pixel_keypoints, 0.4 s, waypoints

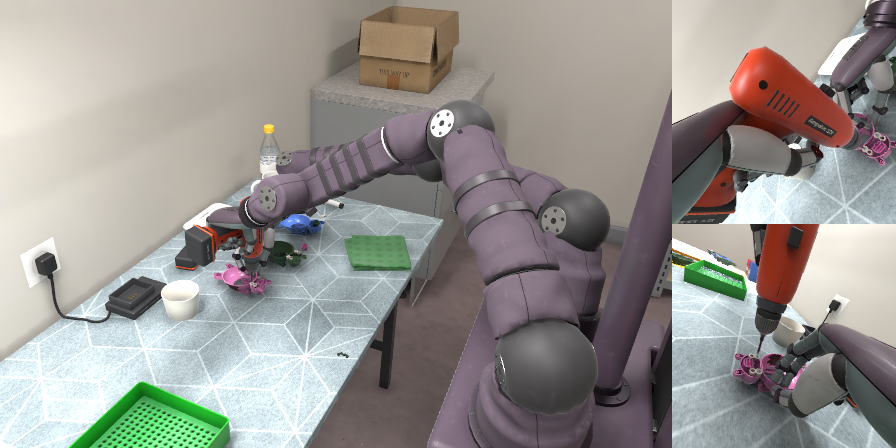R -199 113 1395, -15 98 12, -76 -4 -64, 0, tips 14 35 139, 22 48 140, 5 50 140, -9 36 58, -23 36 52. L -234 72 1226, -30 83 47, 71 52 -47, 0, tips 57 -41 128, 17 -20 80, 6 -24 73, -8 -21 68, -19 -20 78. Camera 1505, 2 -87 -50

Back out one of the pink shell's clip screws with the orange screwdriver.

R424495500421568500414568500t502524490i498490495m500487493r500500500l500500500 L402479500393553500387545500t517491489i499502495m500496497r499496498l501501494
